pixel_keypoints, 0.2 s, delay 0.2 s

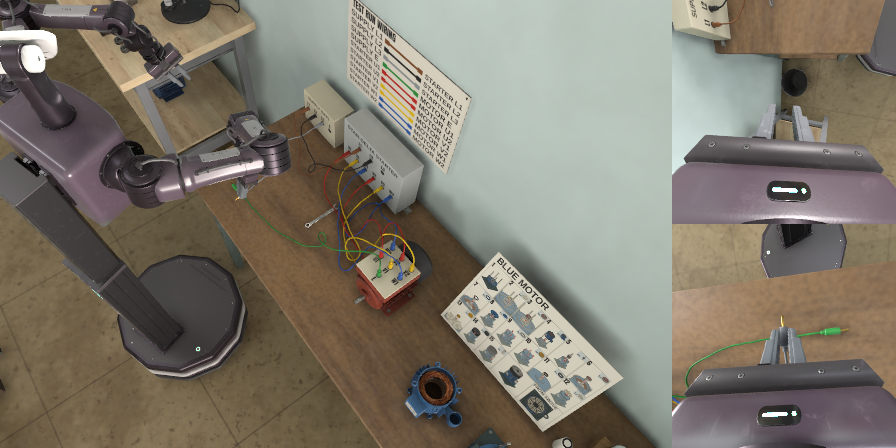R -315 -104 1702, -18 68 71, -58 -65 48, 11. L -504 -476 1678, 38 33 86, -77 64 9, 23. Base. Camera 1520, 0 -49 -87

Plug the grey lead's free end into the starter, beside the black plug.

R416398474419439483418432481 L323250500343290500352277500 B500500500
